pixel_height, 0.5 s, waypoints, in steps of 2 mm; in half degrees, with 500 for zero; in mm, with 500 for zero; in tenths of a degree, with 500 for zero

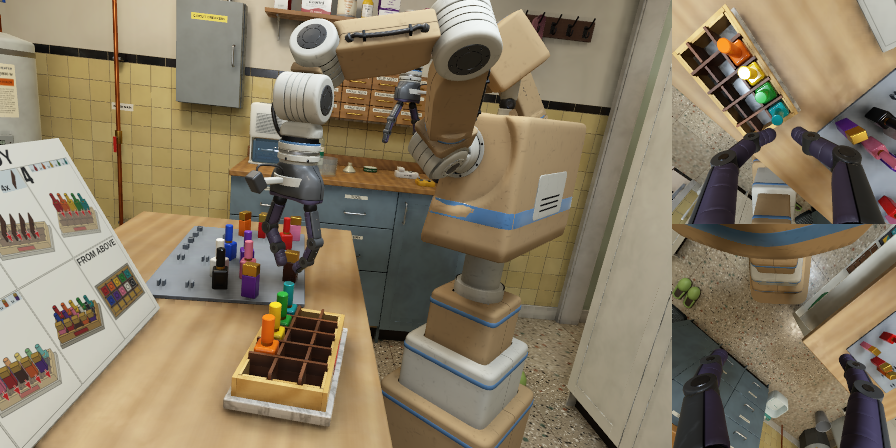R 191 83 1221, 0 100 0, -68 0 -73, 126, tips 0 -74 146, 0 74 147. L -45 238 615, -1 100 -2, -78 1 62, 17, tips 0 17 146, 0 -17 146. Base. Camera 1223, 3 27 96, 99 -10 0

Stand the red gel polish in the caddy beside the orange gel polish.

R401137570500500500500 L290212507501489499503t500502500i500500500 B500500500
